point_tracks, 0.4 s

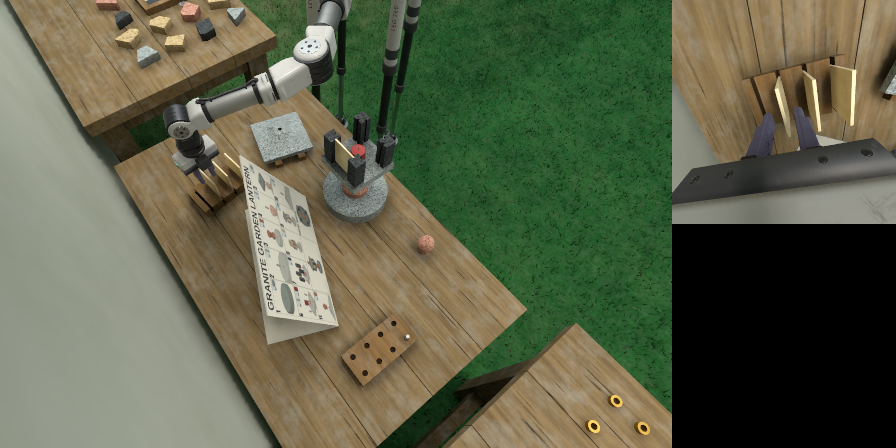R -380 -143 1127, 0 47 88, 72 -61 32, 29. Base. Camera 1042, 0 -46 -89
0: (192.2, 148.4, 1.021)
1: (198.7, 179.2, 1.119)
2: (212.4, 169.8, 1.135)
base: (0.000, 0.000, 0.000)

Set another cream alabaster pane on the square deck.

0: (195.0, 154.0, 1.041)
1: (201.1, 183.8, 1.139)
2: (214.5, 174.4, 1.155)
